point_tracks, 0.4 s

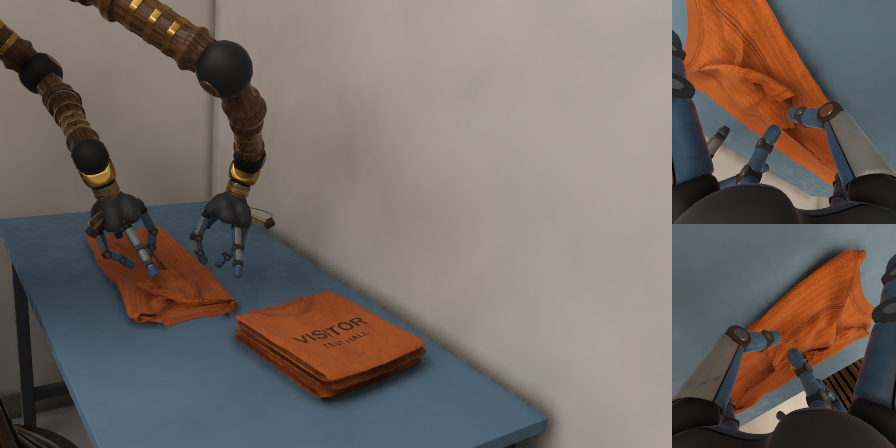R -319 91 1690, -36 93 10, -76 -23 -60, 22, tips 0 -21 178, 146 0 158, 0 21 178, -146 0 158. L -492 84 1632, 24 85 47, -81 44 -39, 22, tips 0 21 179, 146 0 157, 0 -21 179, -146 0 158. Base. Camera 1489, 7 -95 -30
0: (227.0, 215.1, 1.678)
1: (218.1, 260.1, 1.702)
2: (203.9, 256.9, 1.677)
3: (0.000, -0.021, 0.178)
4: (0.146, 0.000, 0.158)
5: (0.000, 0.021, 0.178)
6: (-0.146, 0.000, 0.158)
10: (117.6, 215.7, 1.575)
11: (128.9, 260.9, 1.623)
12: (144.5, 253.0, 1.640)
13: (0.000, 0.021, 0.179)
14: (0.146, 0.000, 0.157)
15: (0.000, -0.021, 0.179)
16: (-0.146, 0.000, 0.158)
base: (0.000, 0.000, 0.000)

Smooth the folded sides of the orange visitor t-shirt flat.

0: (228.6, 220.3, 1.681)
1: (217.8, 265.1, 1.702)
2: (203.8, 261.2, 1.677)
5: (0.000, 0.020, 0.178)
6: (-0.146, 0.000, 0.157)
10: (130.6, 218.9, 1.579)
11: (143.8, 263.2, 1.630)
12: (158.9, 254.7, 1.645)
13: (0.000, 0.021, 0.178)
14: (0.146, 0.000, 0.158)
15: (0.000, -0.021, 0.178)
